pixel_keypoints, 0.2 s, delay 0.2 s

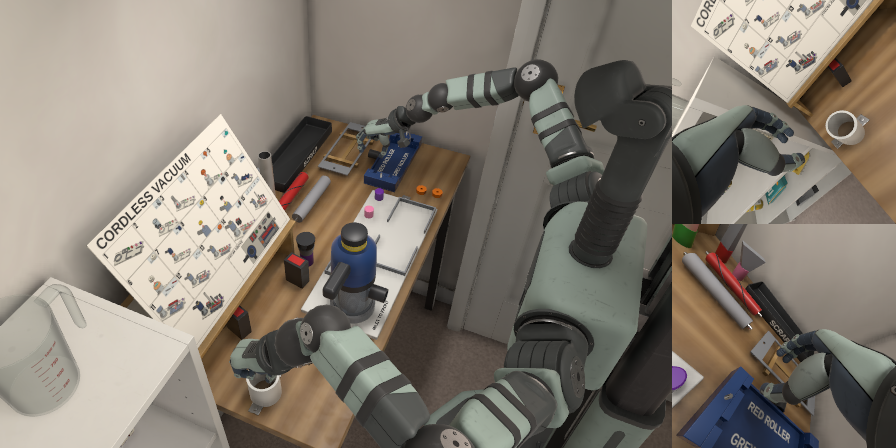R 99 -201 1585, -11 66 74, -91 -37 20, 42, tips 13 12 104, 20 66 105, 5 67 105, -9 33 56. L -135 259 996, 1 70 72, 91 28 -30, 26, tips 13 -20 105, 20 -58 106, 6 -58 105, -9 -34 55. Base. Camera 1092, 0 -70 -71

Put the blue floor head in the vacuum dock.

R545333557548388554528377554t500500501m500500500r501500500 L414663500435729499410713501t500500500i500500500m500500500r500500500
